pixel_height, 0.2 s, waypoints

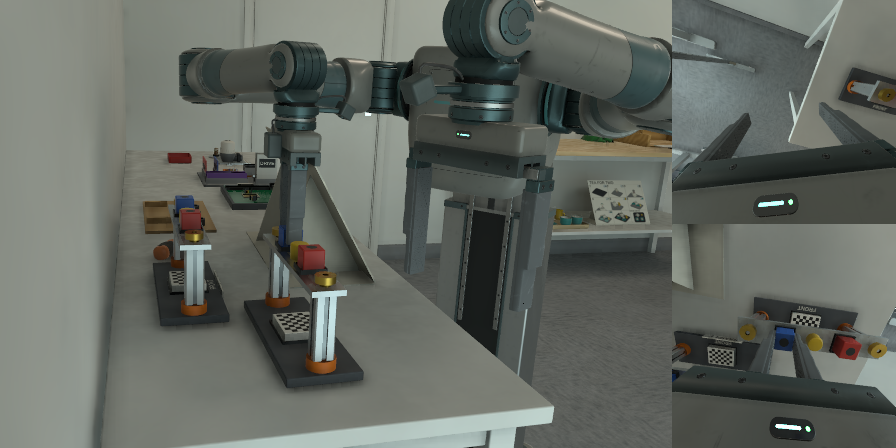R -57 268 1018, 0 100 0, 32 0 -95, 31. L 147 214 665, 0 100 0, -67 0 75, 128. Base. Camera 427, 1 24 97, 100 -5 0

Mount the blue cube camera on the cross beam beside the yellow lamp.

R289233158500500500515 L463278213500500500500 B500500500
